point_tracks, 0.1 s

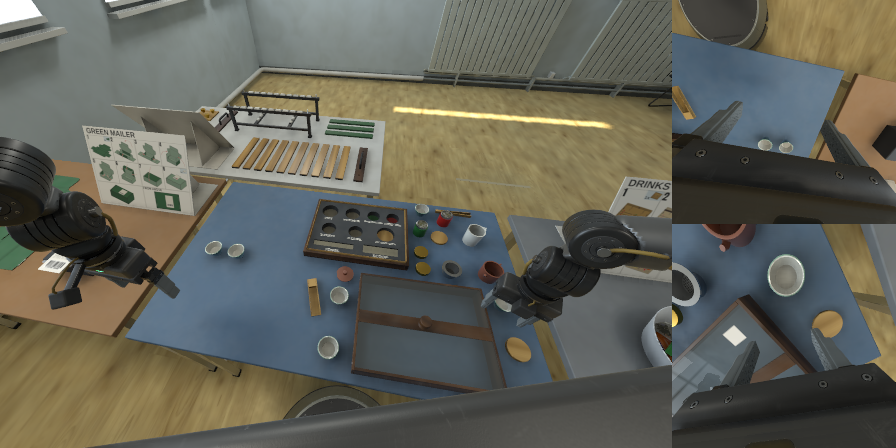R 418 221 604, 0 65 76, 83 43 -36, 73. L -396 130 506, 0 65 76, -98 -15 13, 110. Base. Camera 693, 0 -65 -76
0: (532.0, 290.4, 0.512)
1: (482.6, 301.1, 0.620)
2: (522.9, 322.0, 0.587)
10: (104.5, 253.7, 0.415)
11: (119.7, 279.5, 0.515)
12: (173.9, 291.1, 0.497)
base: (0.000, 0.000, 0.000)

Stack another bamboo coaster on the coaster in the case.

0: (556.1, 312.9, 0.495)
1: (501.0, 319.9, 0.603)
2: (543.7, 342.6, 0.569)
10: (104.5, 253.8, 0.415)
11: (119.6, 279.5, 0.515)
12: (173.9, 291.2, 0.497)
